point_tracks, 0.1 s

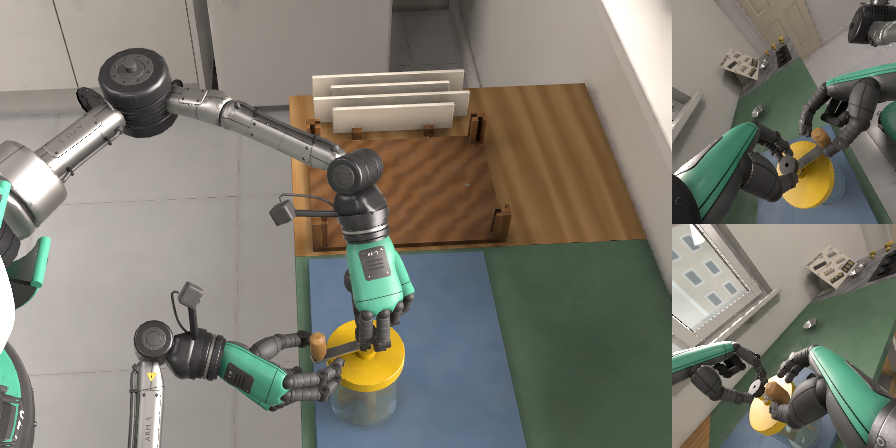R -16 173 1150, 81 -19 56, 53 64 -55, 35, tips 15 21 125, 24 71 125, 6 72 125, -10 40 66, -21 39 60. L 41 143 1164, 1 68 73, -28 -70 65, 21, tips 17 -28 124, 25 -64 126, 7 -64 125, -10 -43 56, -22 -42 51. Base. Camera 1146, -1 -67 -74
0: (244.3, 379.5, 1.083)
1: (312.1, 338.6, 1.165)
2: (333.8, 368.8, 1.135)
3: (0.015, 0.021, 0.125)
4: (0.024, 0.071, 0.125)
5: (0.006, 0.072, 0.125)
6: (-0.010, 0.040, 0.066)
7: (-0.021, 0.039, 0.060)
10: (367.4, 272.2, 1.076)
11: (361.3, 317.6, 1.177)
12: (370.4, 341.2, 1.150)
13: (0.017, -0.028, 0.124)
14: (0.025, -0.064, 0.126)
15: (0.007, -0.064, 0.125)
16: (-0.010, -0.043, 0.056)
17: (-0.022, -0.042, 0.051)
base: (0.000, 0.000, 0.000)

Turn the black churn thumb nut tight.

0: (244.2, 379.8, 1.083)
1: (312.7, 339.8, 1.164)
2: (333.0, 368.1, 1.135)
3: (0.015, 0.025, 0.124)
4: (0.024, 0.072, 0.125)
10: (367.7, 271.6, 1.075)
11: (363.3, 321.3, 1.172)
12: (368.9, 336.3, 1.155)
13: (0.018, -0.061, 0.110)
14: (0.021, -0.043, 0.119)
15: (0.006, -0.050, 0.119)
16: (-0.011, -0.043, 0.056)
17: (-0.021, -0.042, 0.051)
